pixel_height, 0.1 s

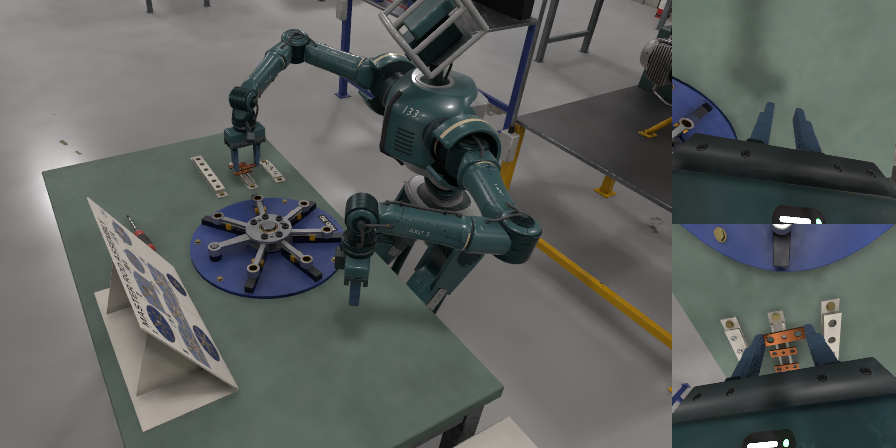R -229 870 1432, 0 100 0, -84 0 -54, 55. L 75 815 840, 0 100 0, -8 0 -100, 28. Base. Camera 955, 3 60 80, 100 -4 0

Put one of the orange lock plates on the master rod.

R248168103501495500490 L354293140500500500500 B500500500
